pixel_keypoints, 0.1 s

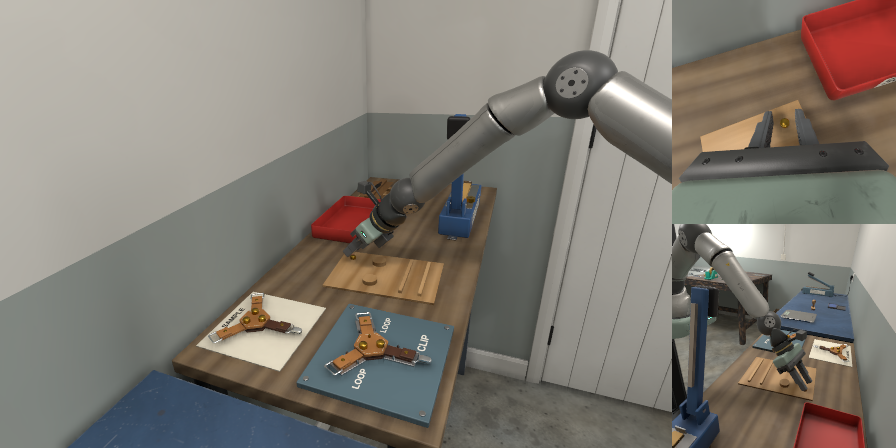R 43 60 1025, -50 54 68, 60 -36 72, 31. Base. Camera 516, -5 -91 -41

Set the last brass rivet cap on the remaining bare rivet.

R543501504 B500500500
